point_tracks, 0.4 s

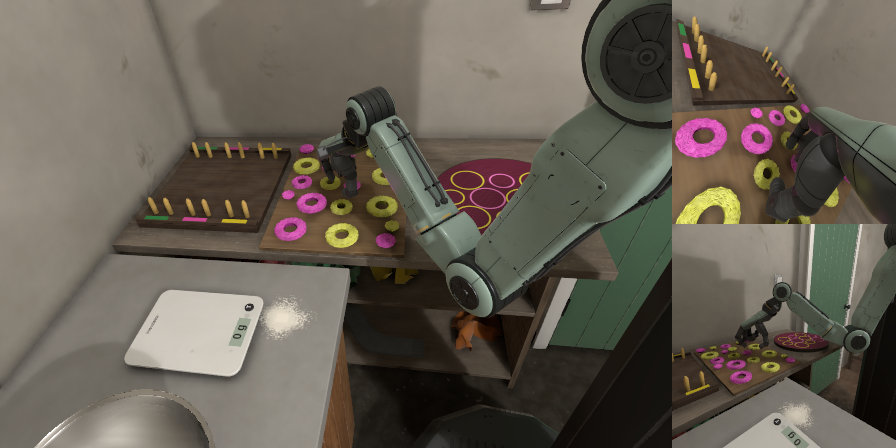R 8 -86 962, 9 75 65, -45 -55 70, 34, tips 21 20 134, 21 93 135, 8 52 89, -13 48 79. Base. Camera 642, -8 -75 -66
0: (333.7, 139.7, 0.884)
1: (343.7, 191.5, 0.943)
2: (333.0, 180.1, 0.981)
3: (0.021, 0.020, 0.134)
4: (0.021, 0.093, 0.135)
5: (0.008, 0.052, 0.089)
6: (-0.013, 0.048, 0.079)
base: (0.000, 0.000, 0.000)

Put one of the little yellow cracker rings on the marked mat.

0: (335.7, 150.0, 0.902)
1: (345.2, 200.1, 0.962)
2: (334.7, 188.5, 0.999)
3: (0.021, 0.019, 0.134)
6: (-0.013, 0.048, 0.080)
